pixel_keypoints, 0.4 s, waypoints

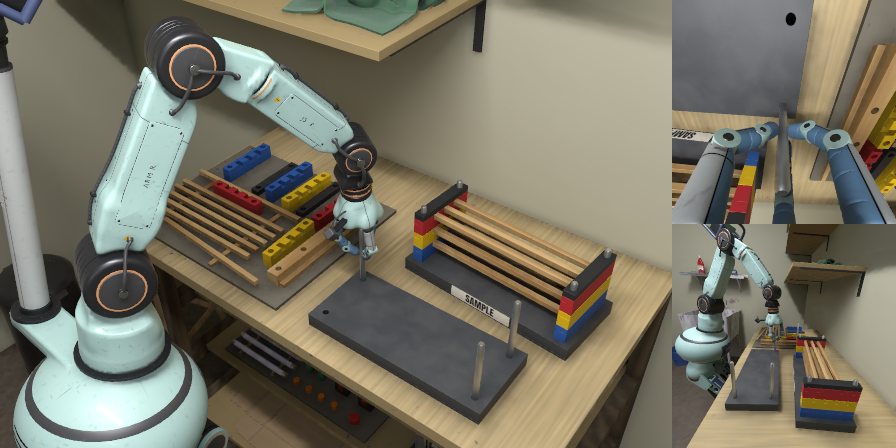R 52 51 1429, 9 73 67, -43 -58 69, 12, tips 0 -15 146, 11 6 145, -11 7 145. Base. Camera 1033, -4 -79 -61

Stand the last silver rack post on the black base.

R520469500530547496519525505t500492500i508505501m492505501 B500500500
